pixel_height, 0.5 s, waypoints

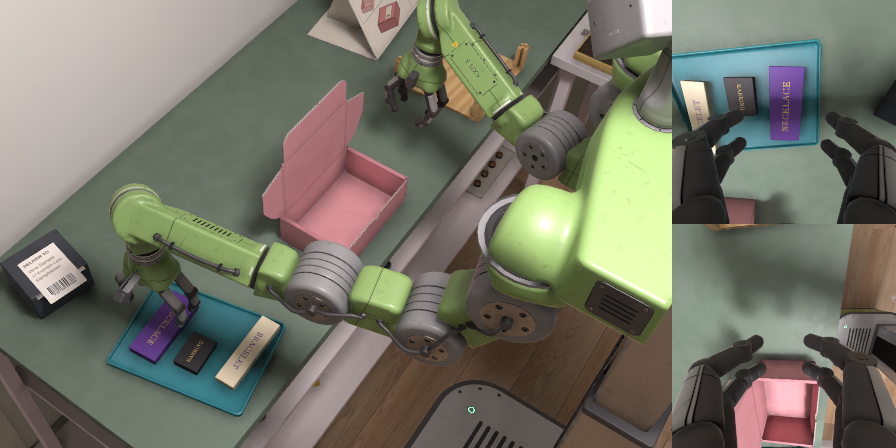R 190 1213 1211, -9 99 6, 81 11 -57, 44, tips 19 -30 146, 18 30 146, -18 30 146, -18 -30 147. L -274 1261 773, 0 100 0, -88 0 48, 91, tips 19 54 147, 18 -53 146, -18 -54 147, -18 54 146. Base. Camera 1365, 2 80 60, 100 -3 0

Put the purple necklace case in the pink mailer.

R411108152500500500501t500500500i500500500m500500500r500500500 L163320031500500500486t500494500i500509500m500509500r500489500 B500500500
